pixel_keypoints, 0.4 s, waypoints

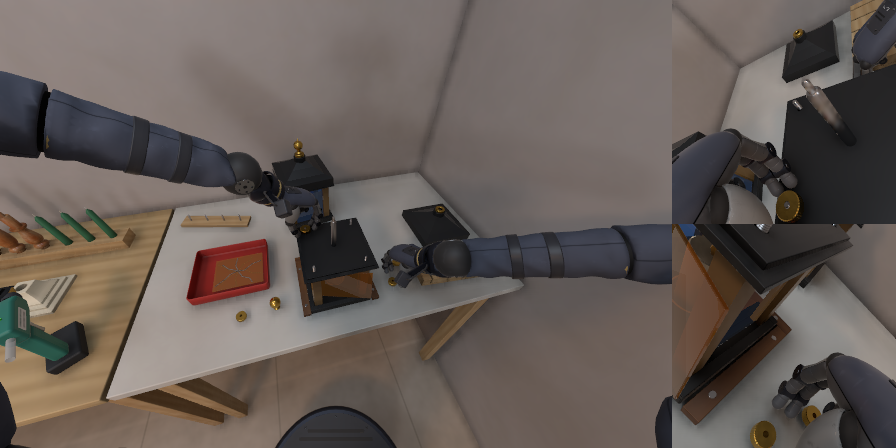R 164 144 634, 0 71 70, -46 -63 63, 37, tips 14 21 124, 24 73 125, 7 72 125, -10 40 66, -21 40 60. L -78 11 574, 0 71 70, -75 46 -47, 31, tips 15 -24 125, 24 -69 125, 6 -70 125, -10 -40 66, -22 -39 60. Base. Head 0 45. Camera 590, 0 -71 -70

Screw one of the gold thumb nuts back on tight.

R566535500565589496550563504t500500500i500500500m500500500r500500500l499500500 L463447500464514496473497503t500500500i500501500m500500500r500500499l500500500 B500500500 E500500
